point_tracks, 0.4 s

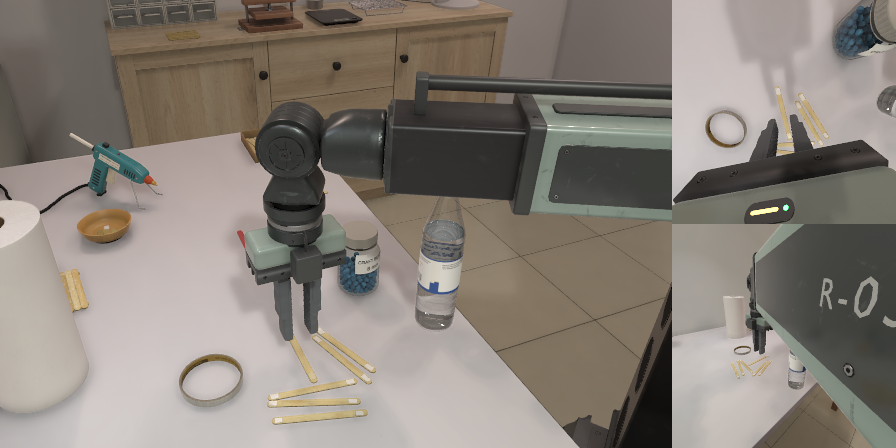R -48 130 726, -1 85 53, 92 -20 34, 22. Camera 548, 0 -85 -53
0: (295.0, 246.6, 0.663)
1: (282.1, 327.9, 0.719)
2: (312.9, 319.2, 0.733)

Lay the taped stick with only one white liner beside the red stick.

0: (295.8, 265.0, 0.677)
1: (283.1, 343.3, 0.733)
2: (313.3, 334.5, 0.747)
